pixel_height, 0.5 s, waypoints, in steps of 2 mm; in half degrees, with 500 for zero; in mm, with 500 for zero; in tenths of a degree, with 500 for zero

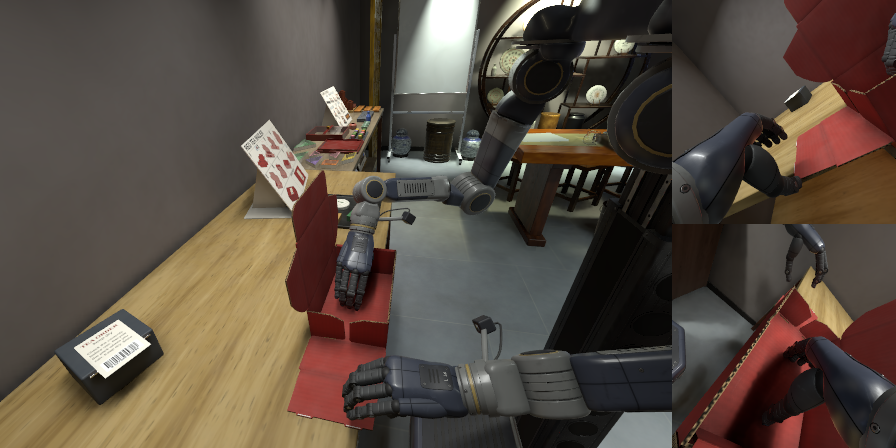R 34 502 560, -12 99 1, -21 -1 -98, 89, tips 15 -5 125, 21 99 126, 4 99 125, -13 100 122, -27 99 105. L 38 467 273, -57 82 8, 81 58 -11, 61, tips 15 -8 125, 21 -85 126, 4 -85 125, -13 -86 122, -27 -88 109. Base. Camera 1317, -2 49 87, 100 4 0

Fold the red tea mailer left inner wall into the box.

R358291403501500499483t501516502i500491501m500496500r500500500l500501499 L372399424500500500501t500501500i500500500m500499500r500499500l500500500 B500500500
